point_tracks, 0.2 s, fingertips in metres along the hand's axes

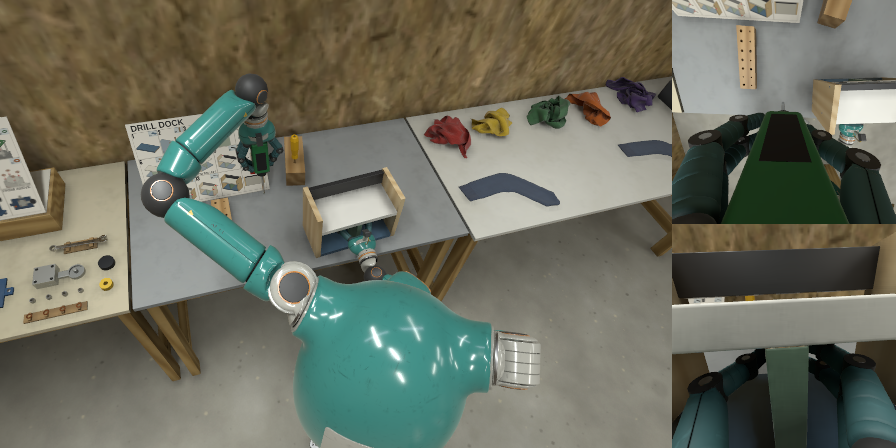R 50 -25 1443, -30 -81 51, 95 -21 23, 32, tips 0 -26 145, 12 23 146, -12 23 146. L -202 -164 1153, -6 58 81, 96 -20 21, 35, tips 0 25 145, 12 -27 146, -12 -26 146. Base. Camera 1235, 7 -58 -81
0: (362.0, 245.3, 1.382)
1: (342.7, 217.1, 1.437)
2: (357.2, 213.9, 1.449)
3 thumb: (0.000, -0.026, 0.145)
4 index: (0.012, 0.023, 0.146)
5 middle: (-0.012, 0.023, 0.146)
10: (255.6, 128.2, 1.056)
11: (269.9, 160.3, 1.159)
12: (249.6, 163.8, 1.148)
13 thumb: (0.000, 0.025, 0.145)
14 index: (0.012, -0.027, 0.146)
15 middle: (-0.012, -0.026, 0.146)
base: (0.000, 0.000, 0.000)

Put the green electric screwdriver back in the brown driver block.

0: (362.1, 245.4, 1.383)
1: (342.2, 217.3, 1.437)
2: (358.0, 213.8, 1.450)
4 index: (0.012, 0.026, 0.146)
5 middle: (-0.012, 0.026, 0.146)
10: (255.6, 127.8, 1.054)
11: (267.2, 160.4, 1.156)
12: (252.4, 163.0, 1.148)
13 thumb: (0.000, -0.018, 0.118)
14 index: (0.012, 0.010, 0.130)
15 middle: (-0.012, 0.010, 0.130)
